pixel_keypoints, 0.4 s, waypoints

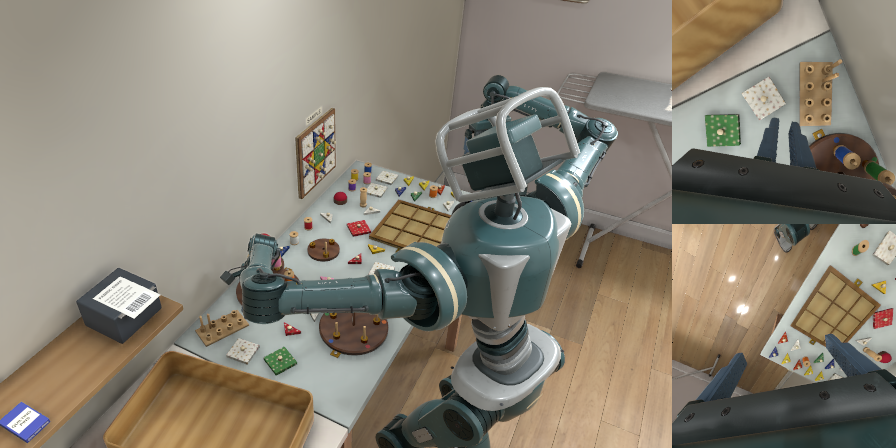R 453 -217 1807, 0 79 61, -96 16 -21, 110. L -233 230 1565, -26 83 50, -37 -56 74, 15. Base. Camera 1241, -1 -79 -61

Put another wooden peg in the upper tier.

R653339500 L384566523368614515372626516 B500500500
